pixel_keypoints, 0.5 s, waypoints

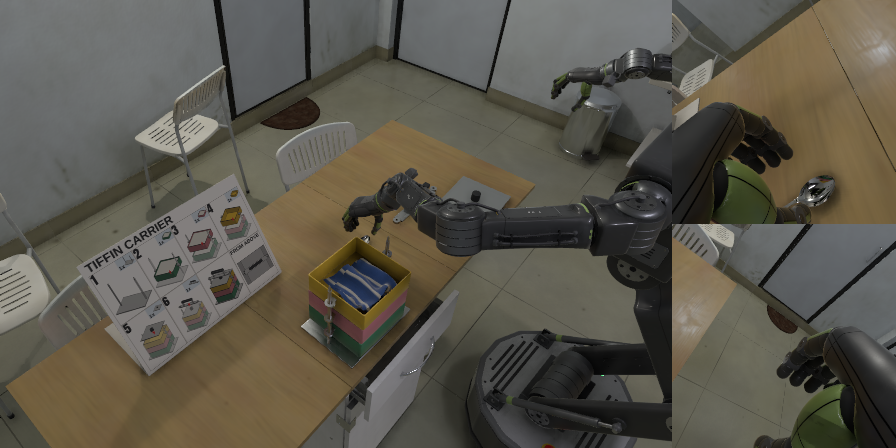R 702 -377 1546, -15 59 79, -69 -64 34, 55, tips 15 12 124, 21 81 126, 4 82 125, -13 82 121, -28 84 110. L 81 8 1423, -1 72 69, 86 36 -36, 42, tips 15 -18 125, 21 -75 126, 4 -76 126, -13 -76 122, -28 -78 109. Base. Camera 1058, 1 -72 -69

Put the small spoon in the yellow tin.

R747267500738327499715304501t500500500i500500500m500499500r500500500l500500500 L528479529534530528518520526t500500500i500500500r500500500l500500500 B500500500
